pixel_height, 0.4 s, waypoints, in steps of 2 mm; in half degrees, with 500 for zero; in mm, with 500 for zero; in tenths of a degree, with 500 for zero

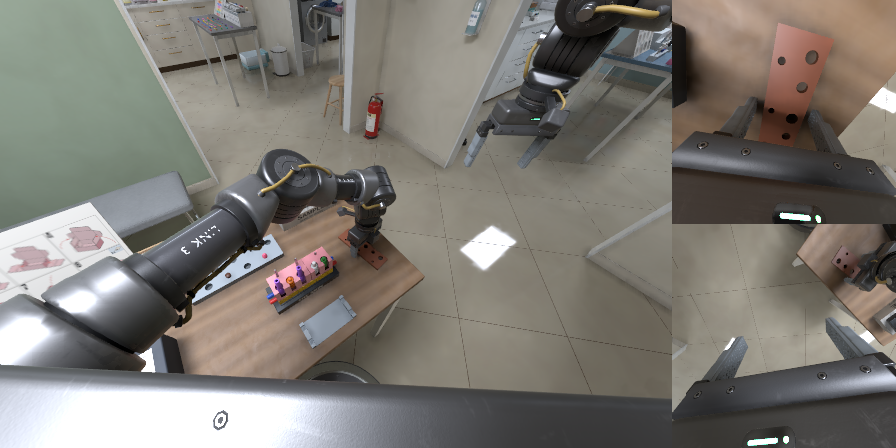R 358 304 420, 0 100 0, -100 0 4, 110. L 89 646 414, 0 100 0, 71 0 70, 72. Base. Camera 1459, 0 78 62, 100 0 0

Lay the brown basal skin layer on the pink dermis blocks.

R496160577 L361246406500500500471 B500500500
